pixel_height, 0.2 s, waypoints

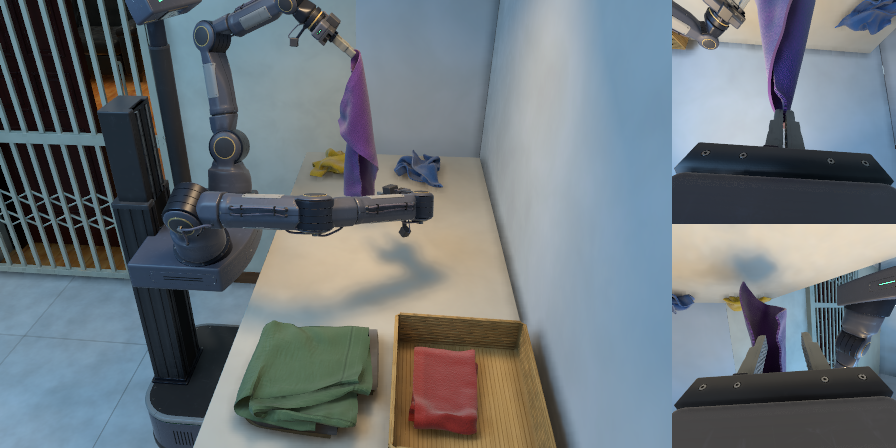R 102 820 1497, -52 31 79, -83 0 -55, 46. L 38 420 1636, 76 65 -10, 14 0 99, 3. Base. Camera 973, -1 52 85, 100 1 0

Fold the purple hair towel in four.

R373195151500499500500 L350051553500500500499 B500500500
